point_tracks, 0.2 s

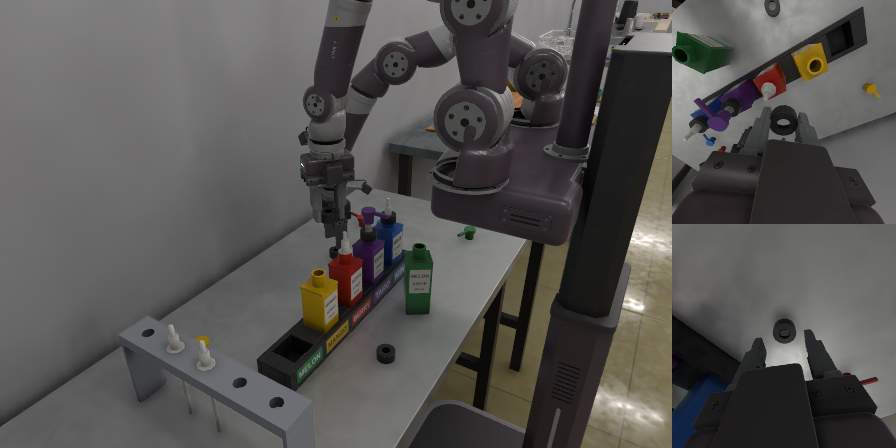R -1 38 1293, 3 89 46, -44 -40 80, 56. L -15 -22 972, 2 89 46, -95 16 -28, 37. Base. Camera 688, -3 -89 -46
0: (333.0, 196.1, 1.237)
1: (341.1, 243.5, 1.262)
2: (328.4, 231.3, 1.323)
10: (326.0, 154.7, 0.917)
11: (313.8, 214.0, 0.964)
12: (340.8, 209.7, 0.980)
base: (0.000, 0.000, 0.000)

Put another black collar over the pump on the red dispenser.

0: (333.1, 196.1, 1.237)
1: (341.2, 243.5, 1.262)
2: (328.5, 231.2, 1.323)
10: (341.8, 155.5, 0.918)
11: (338.3, 213.4, 0.970)
12: (347.4, 211.4, 0.977)
